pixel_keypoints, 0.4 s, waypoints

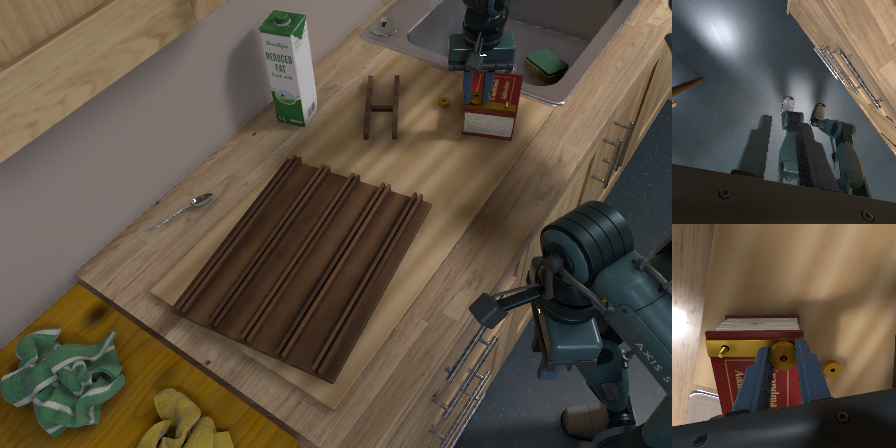R 261 -239 1199, 9 64 76, -99 0 11, 22. L 237 151 732, 7 64 76, 1 -76 64, 24. Base. Camera 878, -8 -64 -76

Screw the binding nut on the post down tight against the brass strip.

R644224499651314492626300507 L727609500 B500500500
